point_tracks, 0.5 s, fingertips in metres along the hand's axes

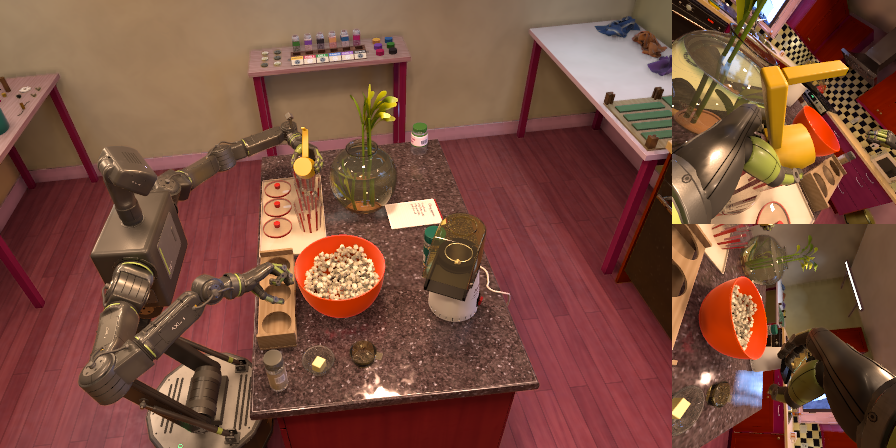R -141 181 1421, 76 52 39, 31 -81 50, 42, tips 15 19 124, 24 75 125, 6 76 125, -10 40 66, -21 39 59. L -118 -218 1966, -17 79 -59, -98 -10 15, 68, tips 16 -7 125, 21 -89 126, 4 -90 126, -13 -91 121, -28 -85 109. Base. Camera 2267, -7 -74 -66
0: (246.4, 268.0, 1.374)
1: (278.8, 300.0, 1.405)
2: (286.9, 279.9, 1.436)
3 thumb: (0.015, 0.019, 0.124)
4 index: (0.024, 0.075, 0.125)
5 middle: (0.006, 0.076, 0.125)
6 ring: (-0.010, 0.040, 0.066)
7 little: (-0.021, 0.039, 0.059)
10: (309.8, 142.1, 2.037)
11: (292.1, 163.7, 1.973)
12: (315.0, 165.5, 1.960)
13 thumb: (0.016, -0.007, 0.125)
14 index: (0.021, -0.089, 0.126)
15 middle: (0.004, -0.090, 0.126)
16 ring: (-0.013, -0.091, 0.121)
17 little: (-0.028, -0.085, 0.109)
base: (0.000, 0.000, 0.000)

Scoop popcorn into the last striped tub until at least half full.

0: (246.3, 268.2, 1.374)
1: (278.7, 300.1, 1.405)
2: (286.9, 280.0, 1.436)
3 thumb: (0.015, 0.018, 0.124)
7 little: (-0.021, 0.039, 0.060)
10: (310.2, 140.0, 1.944)
11: (293.9, 168.1, 1.914)
12: (313.2, 170.7, 1.902)
13 thumb: (0.017, -0.038, 0.121)
14 index: (0.021, -0.072, 0.125)
15 middle: (0.004, -0.080, 0.125)
16 ring: (-0.012, -0.086, 0.122)
